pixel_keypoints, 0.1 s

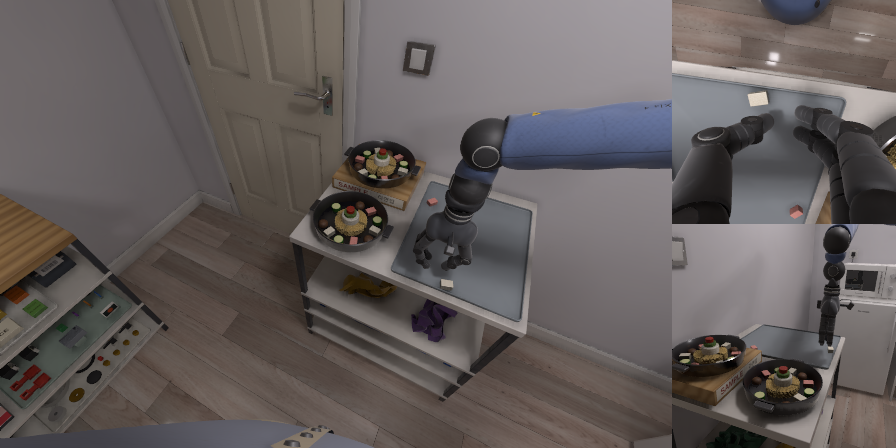R 268 99 795, 0 66 75, -92 -29 26, 26, tips 0 -25 176, 15 23 178, -15 24 178. Camera 738, 0 -67 -75

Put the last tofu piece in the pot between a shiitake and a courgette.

R627522490623569489602558494t500501500i500500500m500500500
